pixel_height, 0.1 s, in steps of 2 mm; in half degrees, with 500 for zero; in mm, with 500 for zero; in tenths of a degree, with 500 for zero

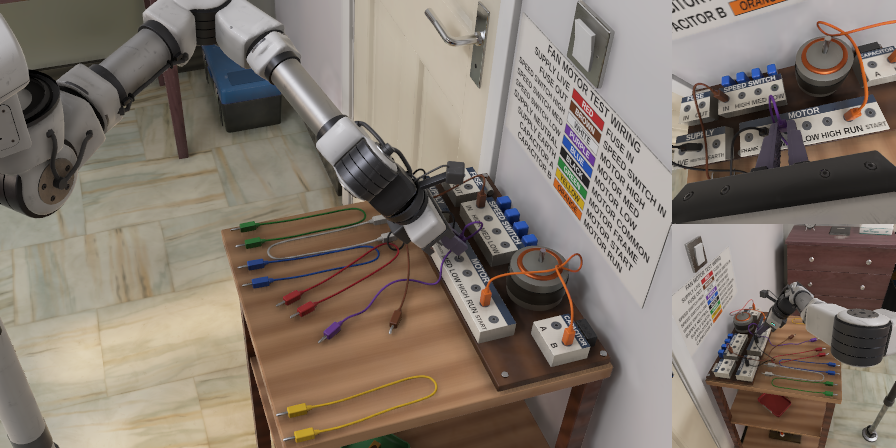R 173 905 946, 61 77 18, 29 0 -96, 10. Base. Camera 1802, 0 68 74, 100 1 0

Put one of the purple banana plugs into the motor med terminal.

R454243446500500500490
